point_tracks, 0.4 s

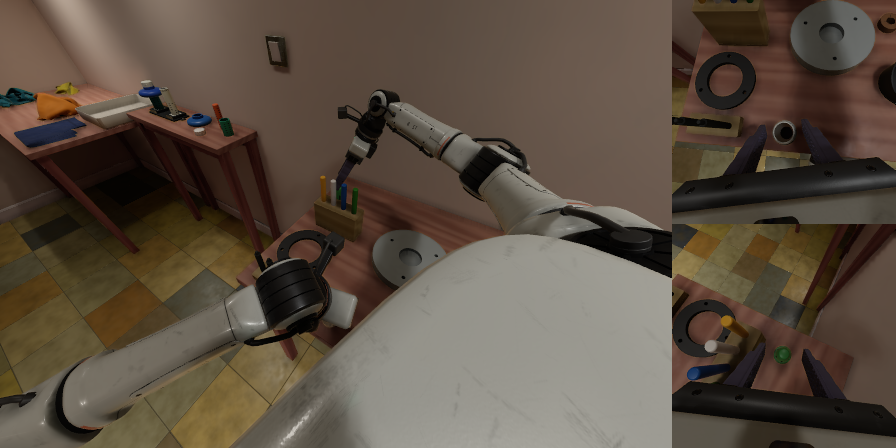R 12 -148 742, -41 56 72, 26 -68 68, 68. L -13 170 486, 14 36 92, 94 25 -25, 65. Base. Head -42 45. Camera 547, 0 -71 -71
0: (356.2, 148.7, 0.655)
1: (335.3, 185.6, 0.711)
2: (341.9, 170.9, 0.772)
10: (316.8, 298.6, 0.376)
11: (347.7, 308.5, 0.476)
12: (311.0, 295.3, 0.497)
base: (0.000, 0.000, 0.000)
head: (-0.734, 0.785)

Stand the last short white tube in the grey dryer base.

0: (356.1, 148.8, 0.655)
1: (335.3, 185.7, 0.711)
2: (341.9, 171.0, 0.771)
10: (317.7, 306.9, 0.398)
11: (347.1, 314.6, 0.498)
12: (312.0, 301.7, 0.519)
head: (-0.733, 0.785)
